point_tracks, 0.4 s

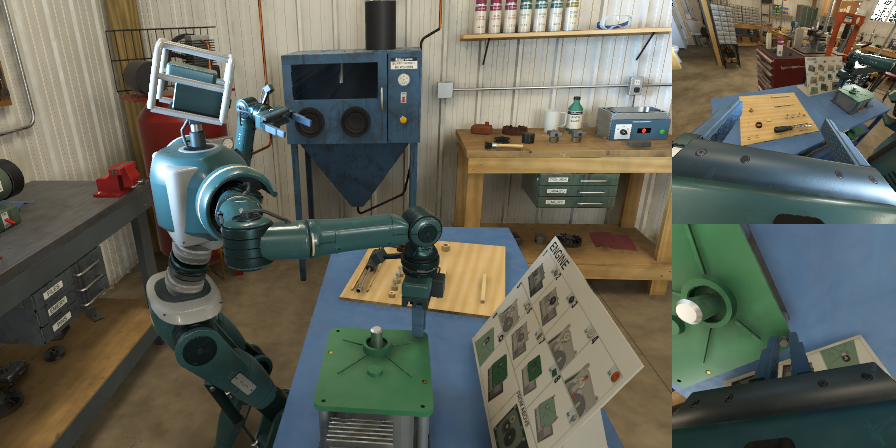R 160 198 963, 5 93 37, 31 -37 88, 16. L -126 -299 1554, 79 41 -46, -61 42 -67, 110. Base. Camera 682, -4 -93 -37
0: (418.9, 270.0, 0.918)
1: (416.4, 330.7, 0.947)
2: (419.5, 320.5, 0.979)
10: (266.4, 114.9, 1.609)
11: (280.1, 133.0, 1.510)
12: (307.9, 121.0, 1.597)
base: (0.000, 0.000, 0.000)

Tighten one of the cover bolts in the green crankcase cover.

0: (419.1, 270.1, 0.918)
1: (417.4, 328.5, 0.954)
2: (418.9, 322.8, 0.972)
10: (266.4, 114.9, 1.609)
11: (280.1, 133.1, 1.510)
12: (307.9, 121.0, 1.597)
